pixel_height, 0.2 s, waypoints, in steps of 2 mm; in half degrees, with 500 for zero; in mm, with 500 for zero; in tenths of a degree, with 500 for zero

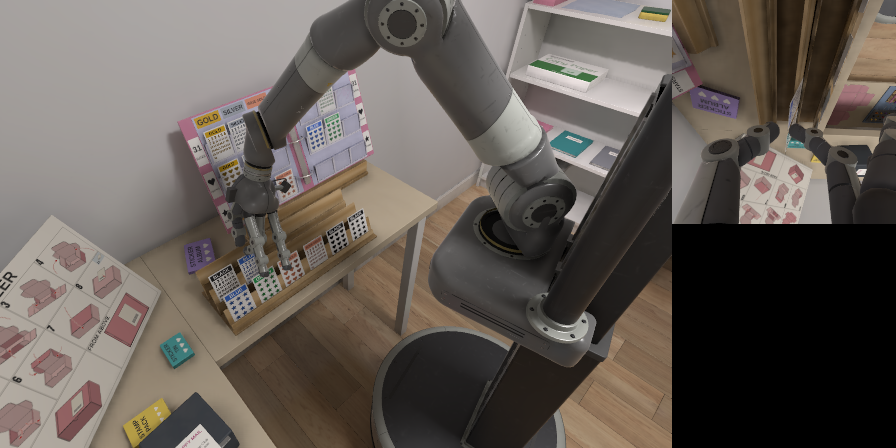R -236 657 641, -28 93 -25, 66 0 -75, 12, tips 0 -18 175, 30 125 157, 0 17 178, -30 124 157. Base. Camera 1558, -2 68 73, 100 3 0

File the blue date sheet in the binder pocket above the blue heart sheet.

R244243449500500500501t500499501i500500500m500501499r500500500 B500500500
